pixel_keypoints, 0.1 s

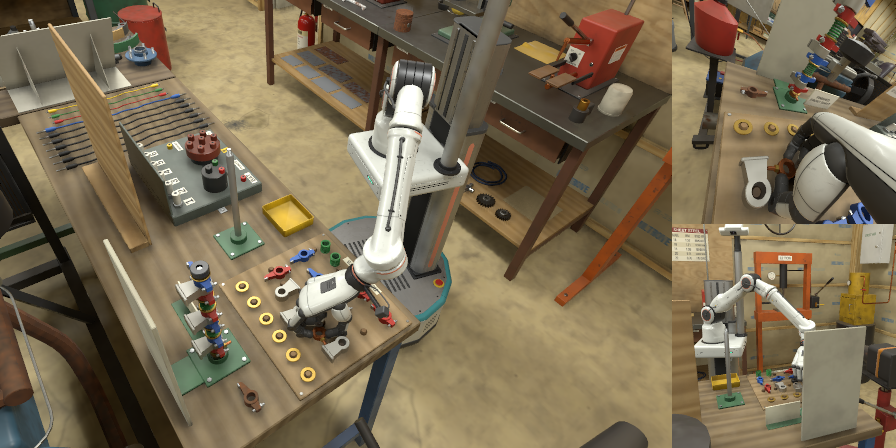R -43 278 1118, -7 77 63, -100 -2 -9, 12, tips 24 42 153, 25 90 155, 9 61 101, -14 57 90, -30 56 81. Base. Camera 983, 8 -70 -71

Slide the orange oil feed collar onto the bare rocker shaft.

R484617500486665500478665501t501508498i501492498m500500495r500500496l501501496 B500500500
